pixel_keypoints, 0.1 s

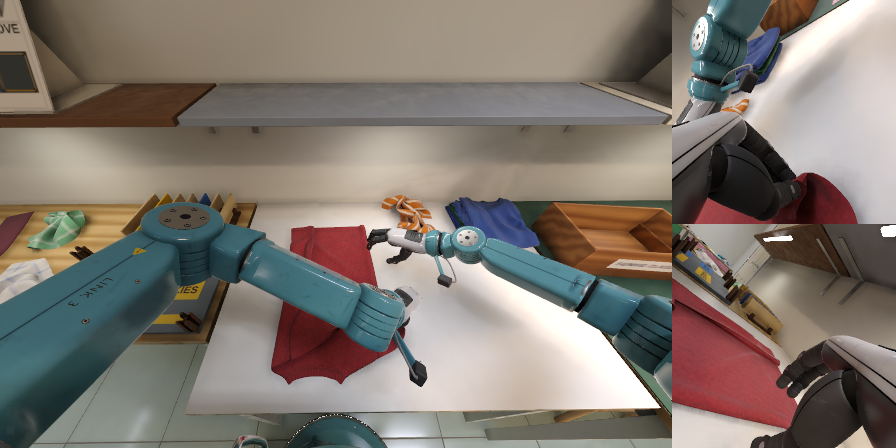R 127 82 639, -42 46 78, -78 -62 -5, 55, tips 15 12 124, 21 82 125, 4 82 126. L 134 212 491, 0 69 72, -69 52 -50, 0, tips 15 -43 122, 16 -57 125, 4 -54 123. Base. Head 0 46. Camera 1339, 0 -70 -72

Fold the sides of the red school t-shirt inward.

R570517503553556504531529502t500500500i500501500m500500500 L570594469555640473561630473t504477489i503518492m501506497 B500500500 E500499
